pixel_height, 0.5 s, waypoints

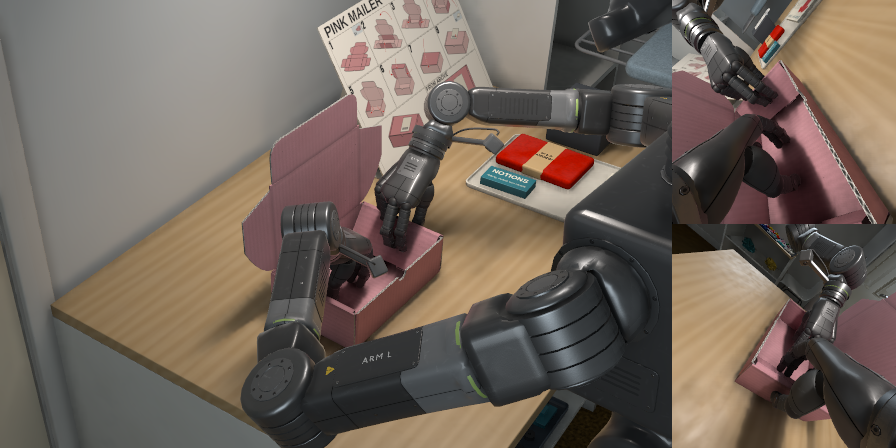R 117 992 1313, -6 100 -7, -60 -9 -79, 29, tips 15 24 124, 23 68 125, 6 68 124, -10 42 57, -22 41 52. L 18 1025 1223, -10 99 10, -55 3 -84, 49, tips 15 -14 125, 24 -79 126, 7 -77 125, -10 -40 66, -21 -39 60. Base. Camera 1044, 0 59 81, 100 0 0

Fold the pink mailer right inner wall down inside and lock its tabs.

R406235050477500517471t501526493i499489498m499489497r499500501l501500501 L344297002497499501497t504493500i500492500m500500500r500500500l500500500 B500500500
